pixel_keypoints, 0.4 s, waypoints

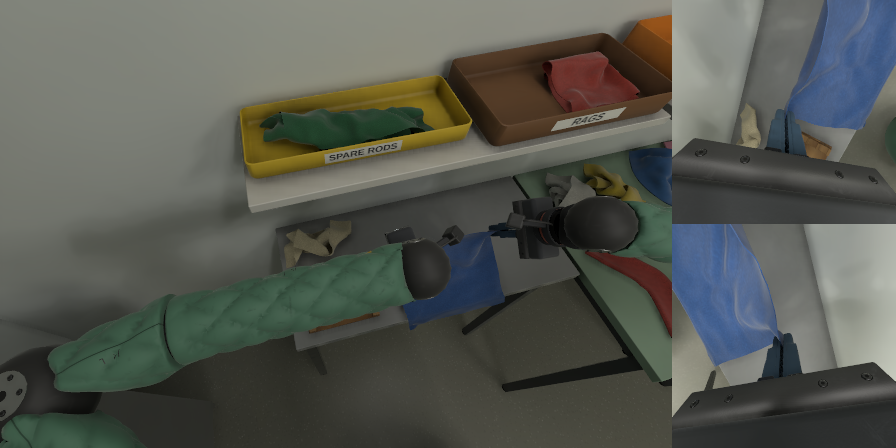R 350 14 686, -27 6 96, -12 -99 3, 2. L 136 62 664, 7 -1 100, 32 95 -1, 2. Base. Camera 748, -3 -52 -85

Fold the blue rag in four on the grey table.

R691499568646500558646490555 L566543569558531558555521555 B500500500
